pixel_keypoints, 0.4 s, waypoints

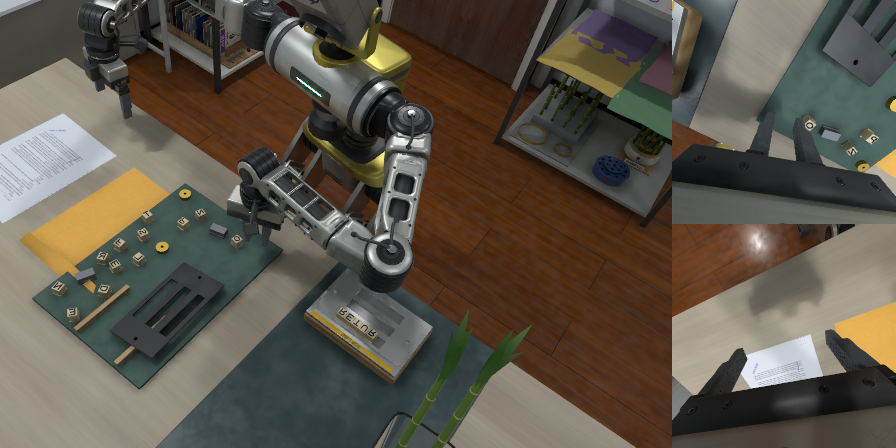R -525 -294 1398, -13 63 77, 68 62 -39, 110. L -166 28 1241, -12 63 77, -95 -29 9, 27. Base. Camera 1075, 13 -63 -77

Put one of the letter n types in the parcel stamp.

R269249500264291500293335500 L381420534375469537389487527 B500500500
